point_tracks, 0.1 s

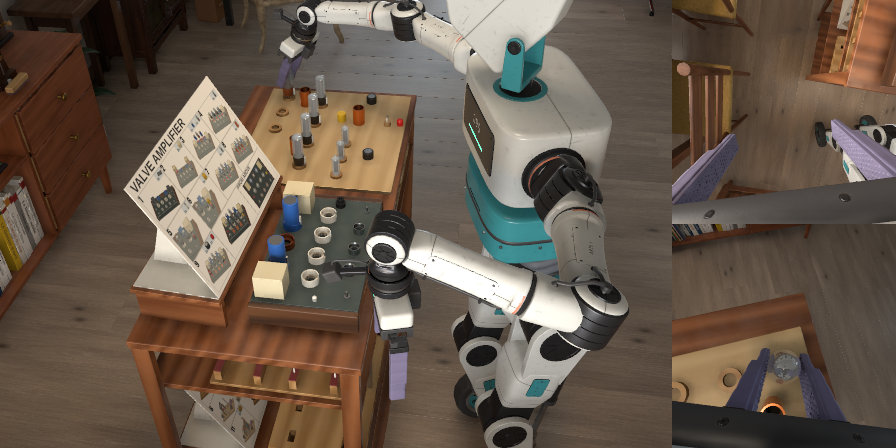R -147 -425 2293, -31 56 77, 54 -57 62, 39. L 86 215 1260, 4 76 65, -13 -64 76, 128. Base. Camera 1233, -4 -76 -65
0: (295.8, 48.1, 2.200)
1: (278.9, 82.6, 2.274)
2: (290.7, 73.5, 2.311)
10: (388.5, 305.0, 1.182)
11: (380.5, 322.6, 1.316)
12: (396.8, 393.5, 1.204)
base: (0.000, 0.000, 0.000)

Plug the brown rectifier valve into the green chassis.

0: (295.2, 40.4, 2.169)
1: (279.1, 74.9, 2.247)
2: (289.1, 67.3, 2.277)
10: (388.8, 305.2, 1.181)
11: (380.8, 322.7, 1.315)
12: (397.1, 393.6, 1.203)
